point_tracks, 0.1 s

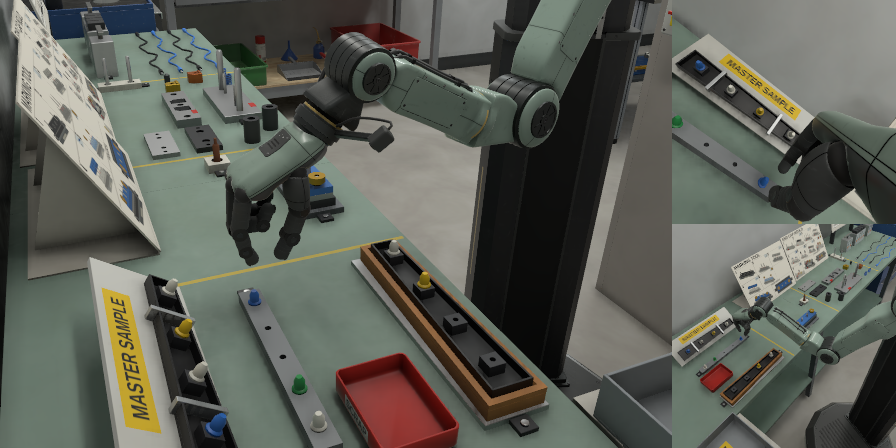R -91 34 856, -6 88 46, -92 13 -36, 9, tips 19 36 148, 21 77 150, 8 53 88, -13 48 80. Base. Camera 1416, 0 -88 -48
0: (266.9, 164.0, 0.801)
1: (276.3, 247.5, 0.862)
2: (254.9, 250.6, 0.851)
3: (0.019, 0.036, 0.148)
4: (0.021, 0.077, 0.150)
5: (0.008, 0.053, 0.088)
6: (-0.013, 0.048, 0.080)
base: (0.000, 0.000, 0.000)

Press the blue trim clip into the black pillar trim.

0: (253.8, 188.2, 0.808)
1: (262.8, 269.7, 0.869)
2: (241.4, 272.8, 0.858)
4: (0.021, 0.076, 0.150)
5: (0.008, 0.052, 0.089)
